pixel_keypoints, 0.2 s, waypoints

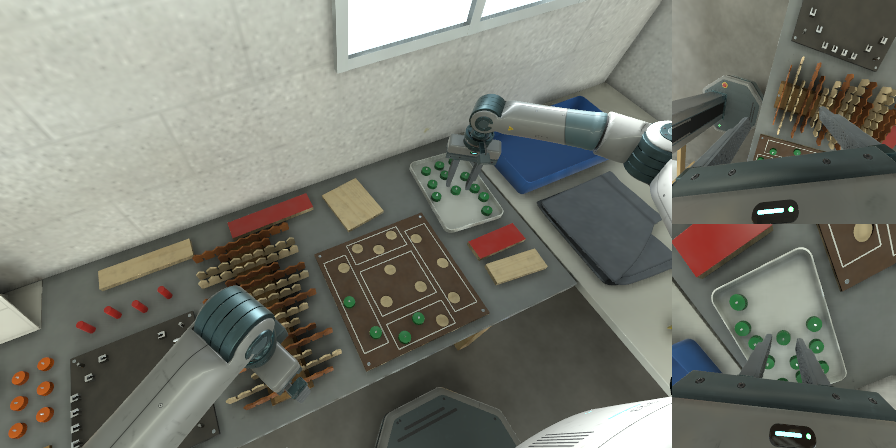R 364 -122 1049, 3 53 85, -97 -18 15, 45. L -109 253 626, 3 53 85, -76 -54 36, 128. Base. Camera 880, -3 -53 -85

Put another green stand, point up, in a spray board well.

R632397501632440501610435501 L424689500411670500468756500 B500500500
